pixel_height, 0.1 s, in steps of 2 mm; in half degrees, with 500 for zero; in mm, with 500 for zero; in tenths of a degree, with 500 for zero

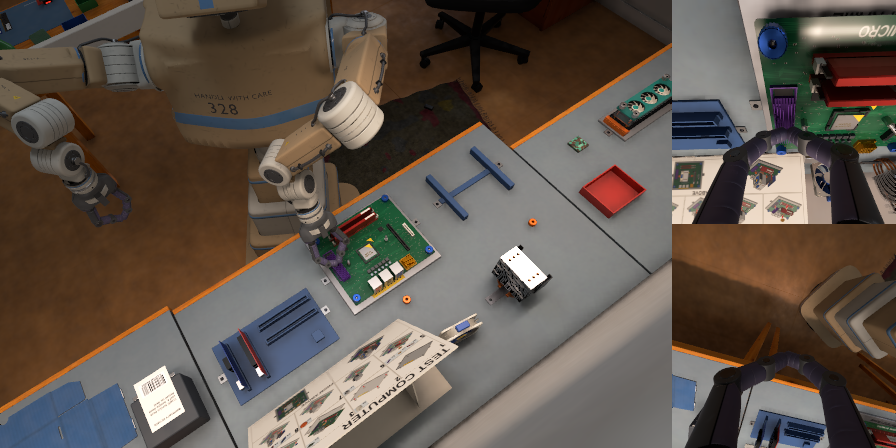R -584 876 506, 0 100 0, 66 0 75, 0, tips 0 -3 139, 0 5 144. L -87 1007 430, 28 87 -41, 82 0 57, 0, tips 0 10 142, 0 -2 143. Base. Camera 1866, -7 88 47, 100 8 0

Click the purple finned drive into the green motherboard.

R120216495t500518487i500468474 L335262428500500500507t500505501i500494503 B500500500
